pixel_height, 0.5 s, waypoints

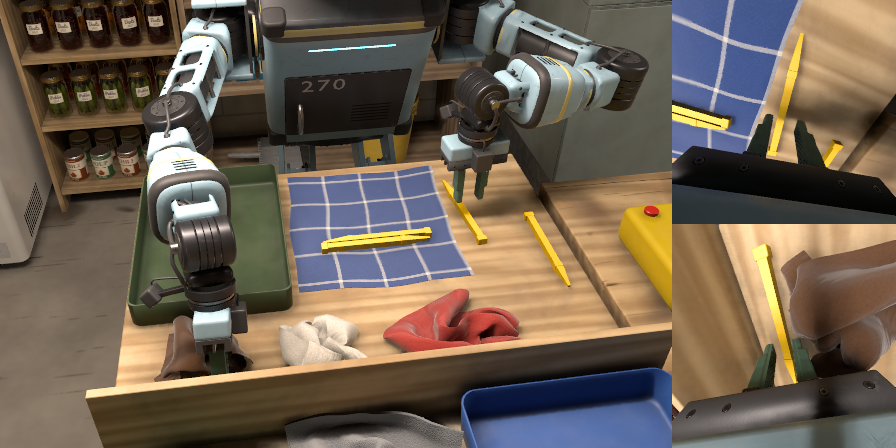R -174 797 652, 4 94 -34, -13 34 93, 24. L 237 778 1071, 0 100 1, 97 0 25, 31. Base. Camera 832, -1 62 78, 100 1 0

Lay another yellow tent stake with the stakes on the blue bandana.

R222386022 L465208016500501500500
